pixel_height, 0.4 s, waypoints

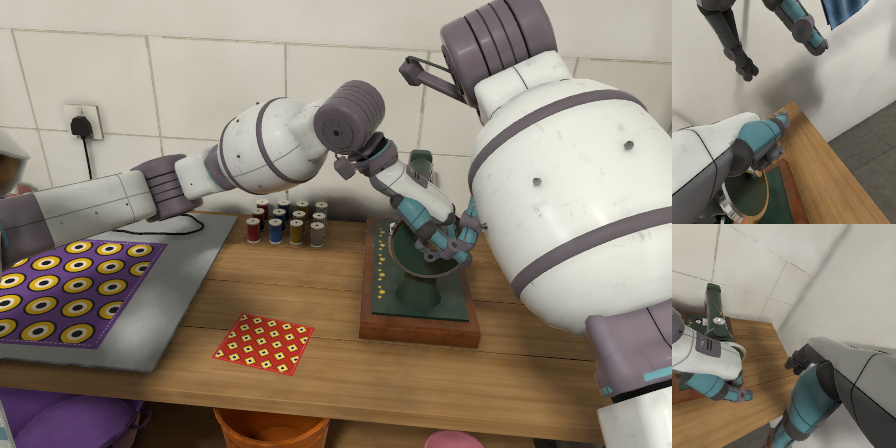R 223 294 561, 0 100 0, 77 0 64, 119, tips 21 -14 152, 30 130 154, 6 130 155. L 138 428 659, -1 100 -1, -100 -1 9, 0, tips 71 -123 96, 32 -66 102, 7 -62 95. Camera 632, 2 48 88, 100 -4 0

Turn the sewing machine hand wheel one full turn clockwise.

R501220338 L445275187500500499500t500500500i500499500m500500499
